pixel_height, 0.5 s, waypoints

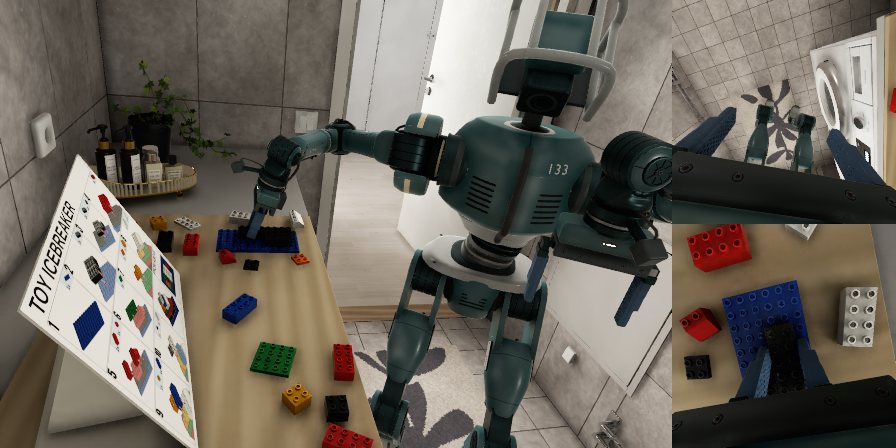R -143 522 952, -31 95 -6, -17 0 99, 33. L 376 340 501, 0 100 0, -95 0 31, 110. Base. Camera 562, 5 45 89, 99 -12 0

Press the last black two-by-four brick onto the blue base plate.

R251224052500500499506 L574302222 B500500500
